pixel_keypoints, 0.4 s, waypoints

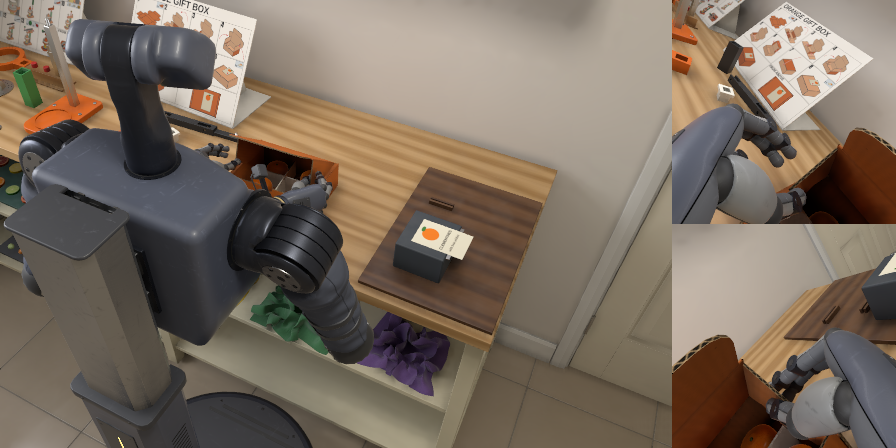R -49 -104 1402, 10 -45 89, 99 1 -10, 0, tips 17 39 124, 24 54 127, 6 52 124, -10 43 56, -22 42 51. L -252 -158 1441, 64 -25 72, 70 57 -43, 29, tips 15 -25 124, 24 -69 125, 6 -69 125, -10 -40 66, -22 -39 60. Base. Camera 1815, 2 -71 -70

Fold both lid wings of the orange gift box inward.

R471465501474432502482432502t500519492i495480491m500498499r500500500l501499501 L354363529407394516387353539t500534499i500471500m500471500r500500499l501500499 B500500500
